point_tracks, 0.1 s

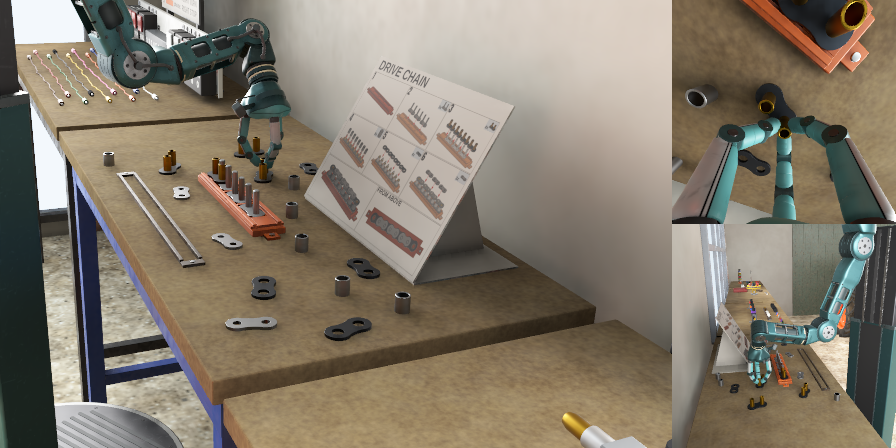R -144 -132 1796, -4 93 35, -50 -32 80, 11, tips 0 -14 153, 13 7 153, -11 6 153. Base. Camera 551, 4 -93 -35
0: (264.6, 100.2, 1.753)
1: (267.4, 160.2, 1.783)
2: (260.8, 156.2, 1.808)
3: (0.000, -0.014, 0.153)
4: (0.013, 0.007, 0.153)
5: (-0.011, 0.006, 0.153)
base: (0.000, 0.000, 0.000)

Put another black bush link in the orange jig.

0: (264.5, 100.2, 1.753)
1: (266.2, 159.5, 1.787)
2: (261.9, 156.9, 1.803)
3: (0.000, 0.000, 0.146)
4: (-0.005, -0.003, 0.142)
5: (0.004, -0.002, 0.143)
